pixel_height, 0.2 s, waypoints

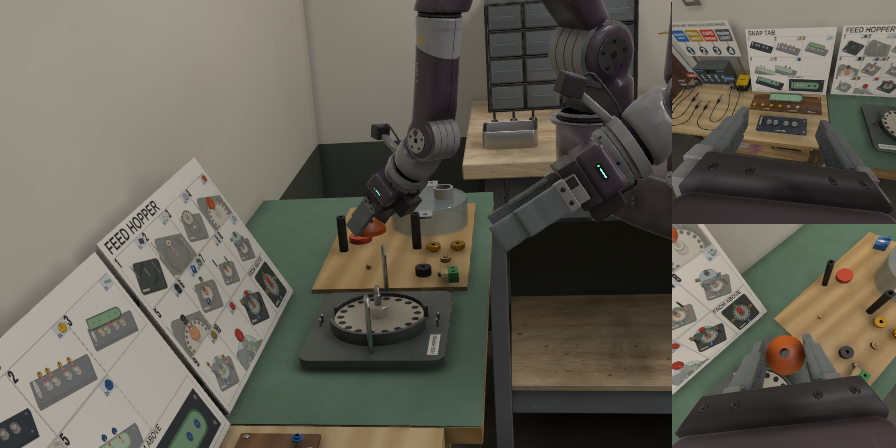R 5 523 1481, -48 72 50, 71 0 70, 52. L 142 340 905, -87 50 -1, 12 23 97, 94. Base. Camera 678, -3 33 94, 100 10 0

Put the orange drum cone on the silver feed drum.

R370236148499486500490 L504226338500500500500 B500500500
